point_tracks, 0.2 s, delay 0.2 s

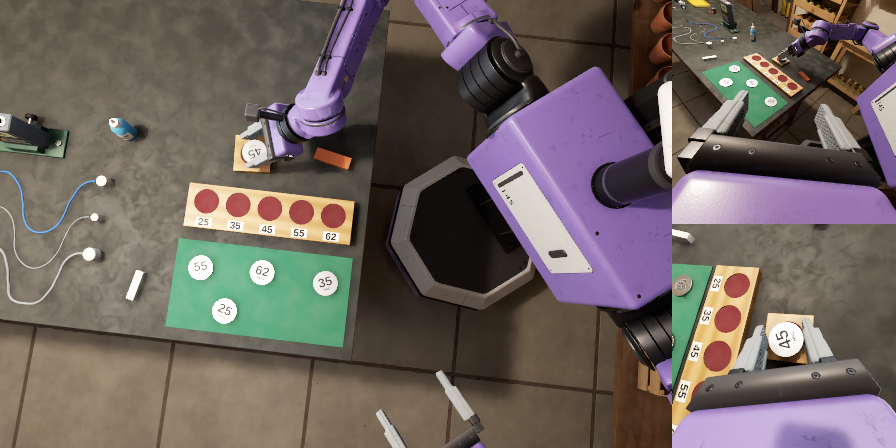R -167 -148 967, -69 22 69, -20 -97 11, 49. L 115 259 717, -49 -74 46, 84 -54 5, 94. Camera 991, 0 -11 -99
0: (288.3, 127.2, 0.884)
1: (254.1, 165.4, 0.963)
2: (247.9, 132.3, 0.971)
10: (462.7, 477.7, 0.662)
11: (444.8, 377.1, 0.720)
12: (380.4, 419.7, 0.715)

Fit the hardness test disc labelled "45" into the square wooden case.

0: (288.3, 126.4, 0.890)
1: (253.8, 161.9, 0.970)
2: (248.7, 133.6, 0.977)
10: (462.9, 477.7, 0.662)
11: (445.0, 377.1, 0.720)
12: (380.6, 419.7, 0.714)
